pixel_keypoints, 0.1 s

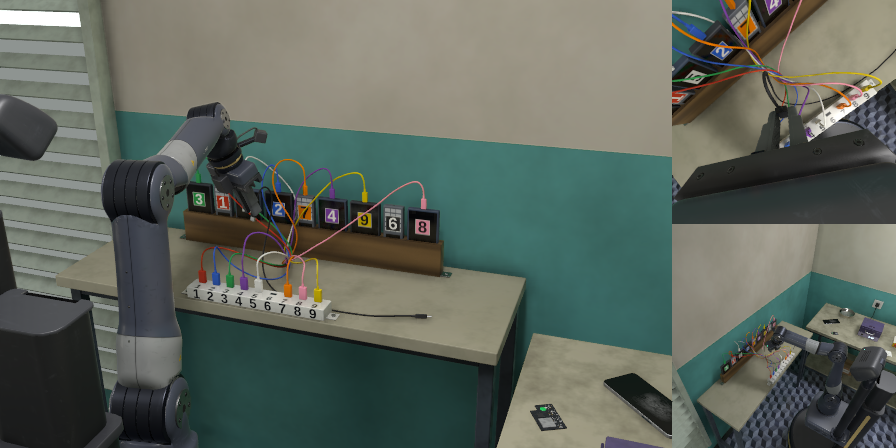R -179 -35 1672, 31 73 61, 72 25 -65, 15. Base. Camera 1639, -2 -92 -38

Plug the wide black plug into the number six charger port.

R398427479418484482425487489 B500500500
